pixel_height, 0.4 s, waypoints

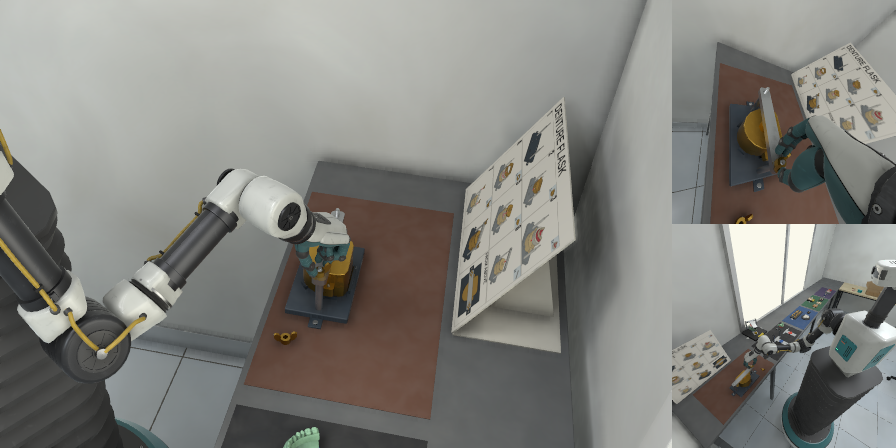R -2 876 887, -1 100 1, 73 -1 68, 16, tips 5 31 124, 23 60 125, 8 65 126, -10 41 61, -21 40 55. Base. Camera 999, 2 66 75, 100 -4 0

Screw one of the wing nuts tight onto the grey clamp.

R317264122498507499497t510502501i500501500m498497499r500499501l500500500 B500500500
